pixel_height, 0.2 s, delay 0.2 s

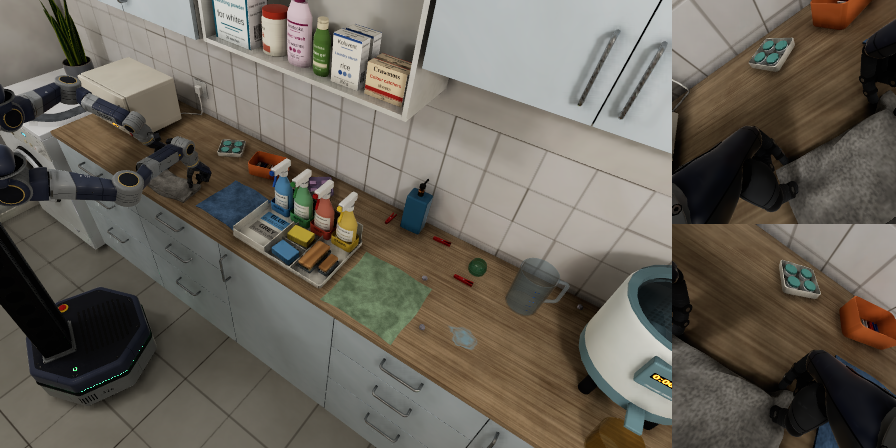R -521 1171 1404, -27 95 -17, 55 30 78, 14, tips 15 26 124, 17 66 126, 6 43 70, -10 41 61, -21 40 56. L -679 1166 1500, -7 95 -31, -55 -29 -78, 15, tips 15 -26 125, 15 -68 127, 7 -44 70, -10 -41 61, -21 -40 56. Base. Camera 1197, 5 70 72, 100 -7 0

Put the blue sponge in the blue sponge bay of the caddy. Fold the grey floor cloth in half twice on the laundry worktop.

R192180045500506500517t500490500i498514499m500500504r500500503l500500503 L163162050500506500516t500511500i500489499m500501505r500501504l500500503 B500500500
